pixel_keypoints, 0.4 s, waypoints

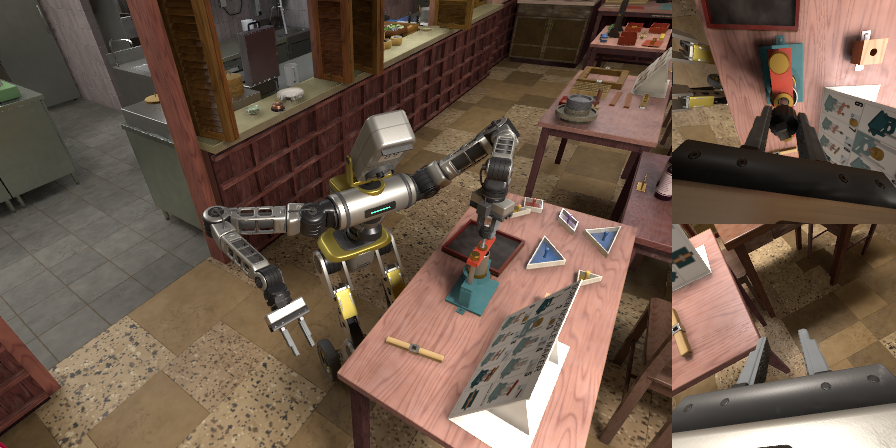R -89 330 1062, 48 87 -13, -82 38 -43, 38. L 446 21 1171, 6 80 59, 58 46 -68, 31. Base. Camera 1009, -6 -80 -60

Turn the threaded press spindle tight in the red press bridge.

R446621500 L655460501649513508647506493 B500500500
